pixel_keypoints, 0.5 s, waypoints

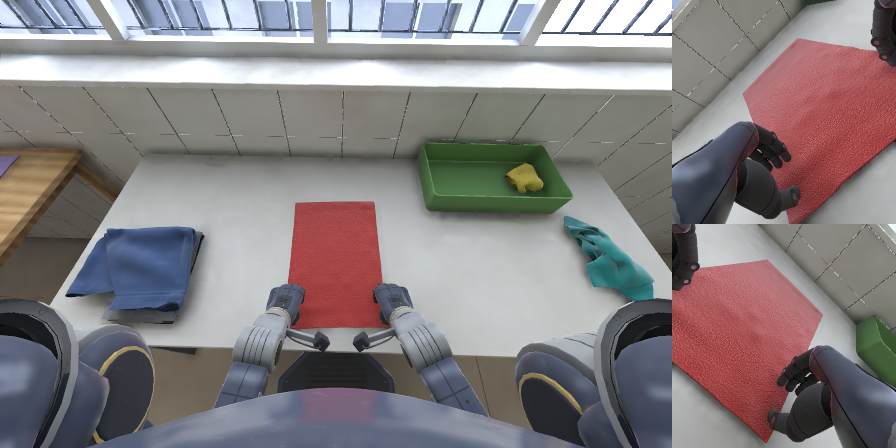R 118 223 656, -1 52 86, -15 -85 51, 31, tips 15 24 124, 21 69 126, 4 70 125, -12 71 122, -28 73 109. L -102 224 654, -1 52 86, -13 85 -51, 32, tips 15 -23 124, 21 -70 125, 4 -70 126, -12 -71 122, -27 -72 109. Base. Head 0 58. Camera 1485, 0 -53 -85

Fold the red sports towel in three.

R548617509543651504538617510t500500500i500501499m500500500l500499500 L454618508458651504463617510t500501500i499500500m500500499l500500500 B500500500
